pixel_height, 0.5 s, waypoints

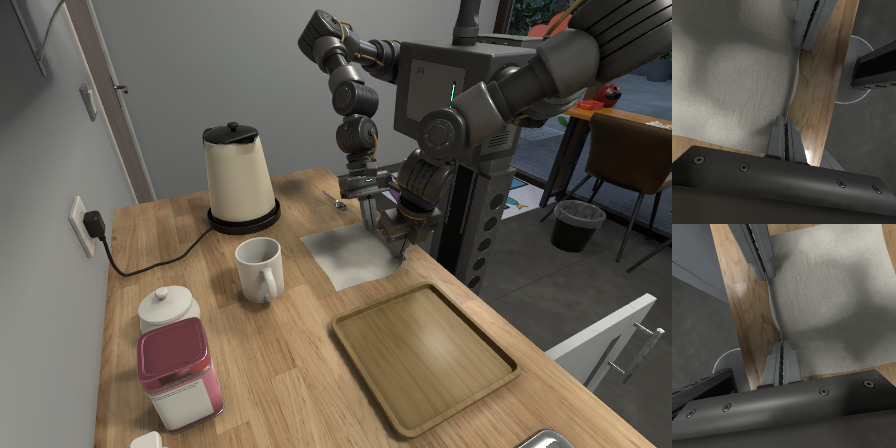R 79 447 687, 16 91 -38, -91 -1 -41, 2. L 127 447 585, -12 96 25, 91 0 41, 2. Camera 463, 0 54 84, 100 1 0

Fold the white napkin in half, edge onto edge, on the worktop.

R369225013501500499498 L395252012499501500498
